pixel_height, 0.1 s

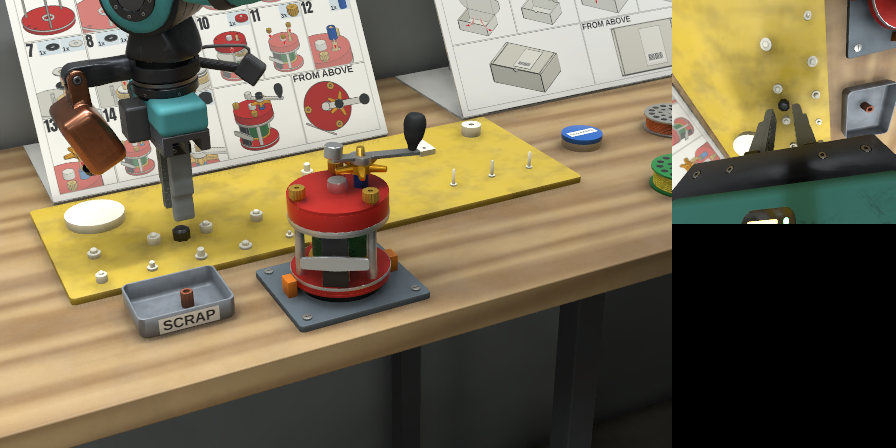R -175 466 976, 0 100 0, 42 0 -91, 24. Base. Camera 515, -1 45 89, 100 3 0

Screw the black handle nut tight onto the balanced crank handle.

R178206044500500500500 B500500500
